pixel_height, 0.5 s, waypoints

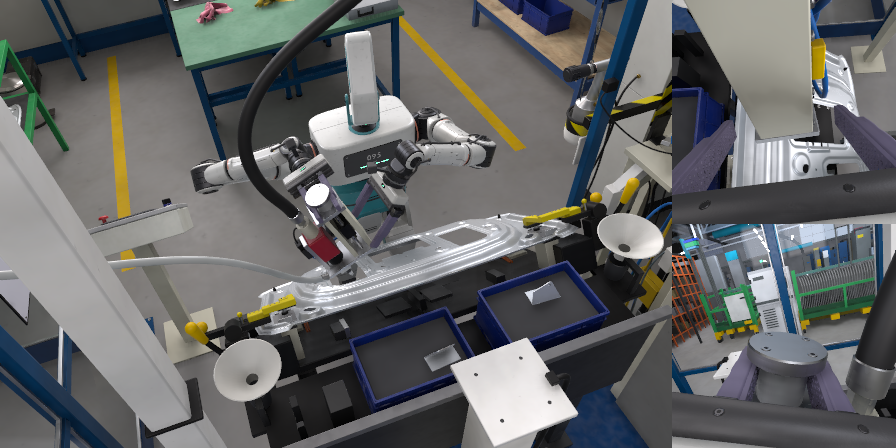R -116 977 958, 38 5 -92, -87 37 -34, 44. L -29 1156 1057, -51 84 -21, -40 -2 92, 121. Base. Camera 1492, -7 73 68, 100 10 0

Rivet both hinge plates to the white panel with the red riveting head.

R326201540496500505490 L354245268503500500493 B500500500
